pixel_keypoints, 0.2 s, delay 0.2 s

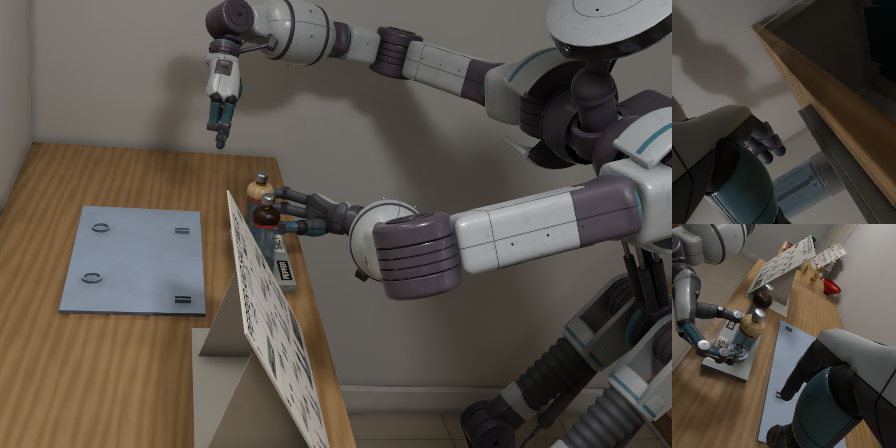R -244 -190 1832, -14 90 42, -3 42 -91, 20, tips 21 30 153, 23 86 155, 8 54 93. L -139 -21 1738, -98 -2 -21, 18 43 -89, 100, tips 22 2 153, 30 -118 155, 6 -118 155. Base. Camera 809, 13 -90 -42

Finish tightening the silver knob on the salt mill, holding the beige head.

R412288454407367454408376457t500500500i500500500 L513463499460479496451443499t500500500i500500500m500501500 B500500500
